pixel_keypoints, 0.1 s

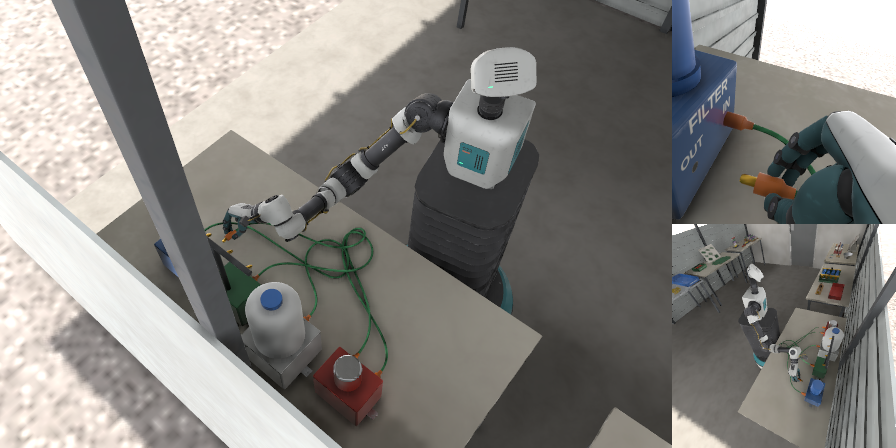R -326 27 1876, -39 69 61, -68 -66 31, 12, tips 15 33 124, 24 60 126, 6 59 126, -10 43 56, -22 42 51. Base. Camera 1608, -2 -58 -81

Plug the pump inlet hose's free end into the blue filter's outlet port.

R403479501393522503389515501t502516495i498490497m500495498r500500500l500500500 B500500500
